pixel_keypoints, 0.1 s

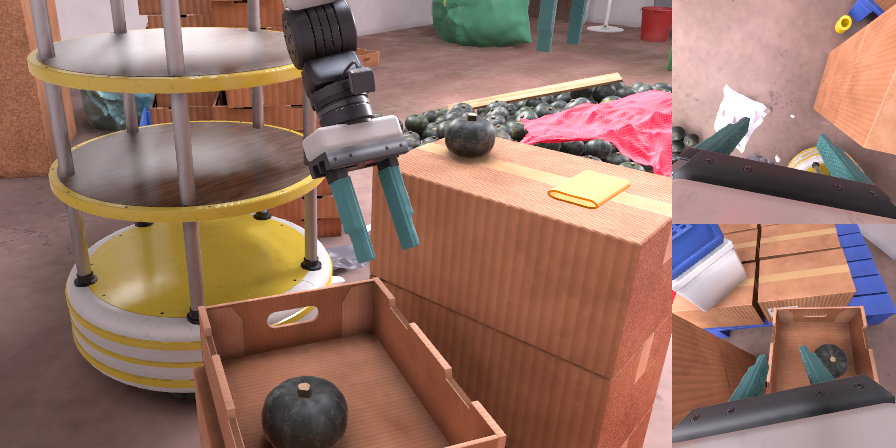R 58 24 755, 30 95 -8, -84 22 -50, 52. L 420 -344 1236, -1 91 42, -69 30 -66, 110. Camera 898, 0 -91 -41

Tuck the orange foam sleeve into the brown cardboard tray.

R544337508600468517558491510 L730133500704232500736221500
